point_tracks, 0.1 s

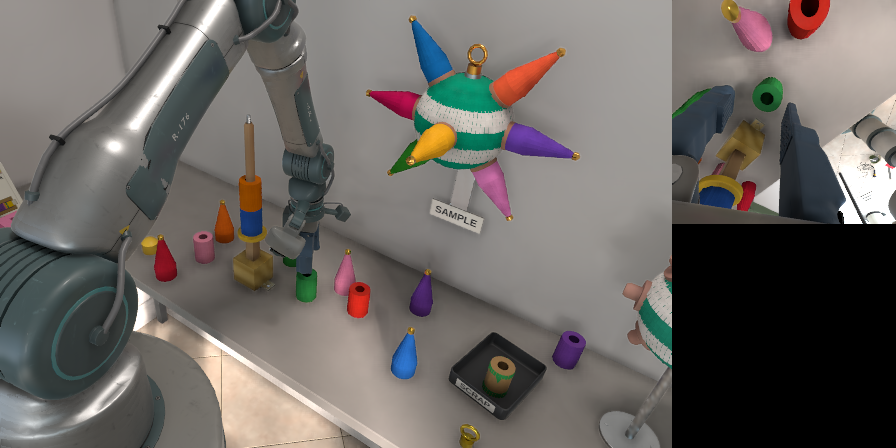R -65 87 1081, -6 82 57, -16 55 -82, 59. Base. Camera 799, 7 -82 -57
0: (305.5, 217.4, 1.012)
1: (307.7, 253.4, 1.113)
2: (299.7, 276.9, 1.048)
base: (0.000, 0.000, 0.000)

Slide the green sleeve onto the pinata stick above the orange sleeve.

0: (305.8, 219.3, 1.015)
1: (308.0, 254.6, 1.116)
2: (299.9, 278.3, 1.052)
